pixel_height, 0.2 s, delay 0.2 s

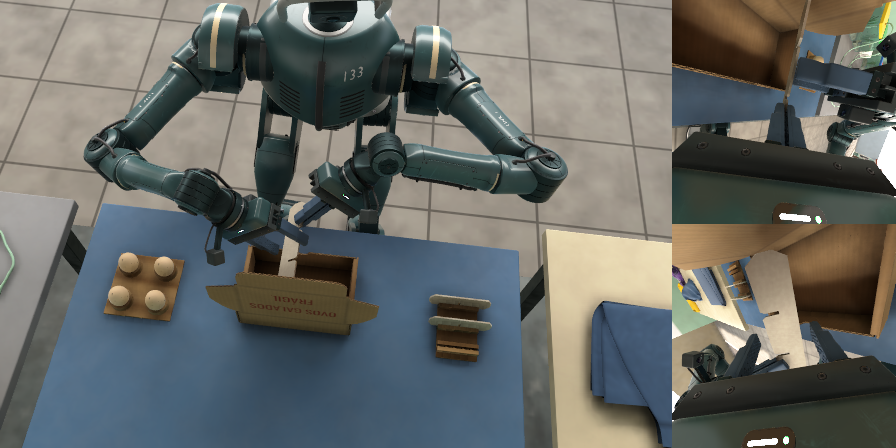R -53 1047 513, 70 71 -9, -70 70 8, 70. L -25 1042 564, -70 66 -26, -70 -71 8, 2. Base. Camera 1189, 3 88 47, 100 -4 0

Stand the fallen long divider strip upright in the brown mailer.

R265233170499500503497 L302217146500500500502 B500500500
